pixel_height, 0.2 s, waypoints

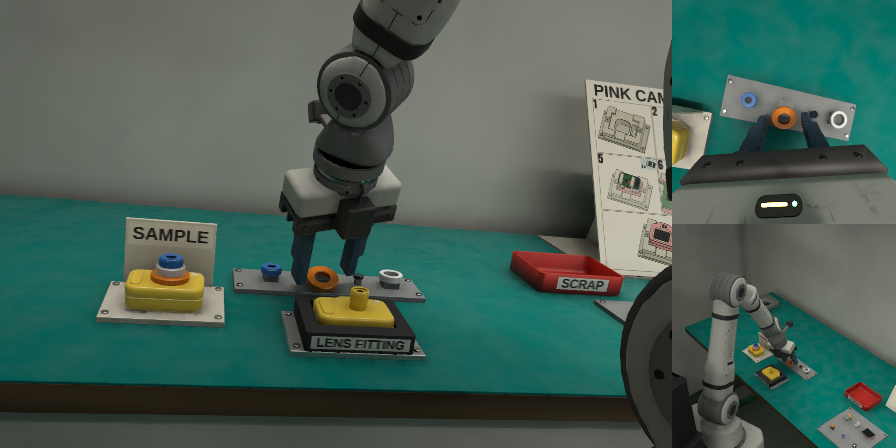R 16 229 682, -6 92 39, 89 -13 45, 49. Camera 262, 3 25 97, 99 -12 0

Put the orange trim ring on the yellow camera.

R322270027500500500500
